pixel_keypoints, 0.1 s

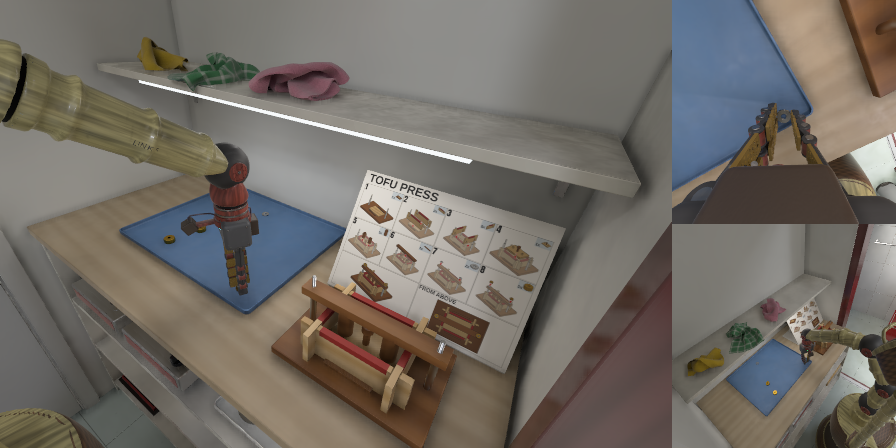R -215 131 716, -6 85 52, 45 49 -75, 22. Base. Camera 554, 6 -85 -52

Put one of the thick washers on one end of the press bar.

R411502457415568450417576471 B500500500
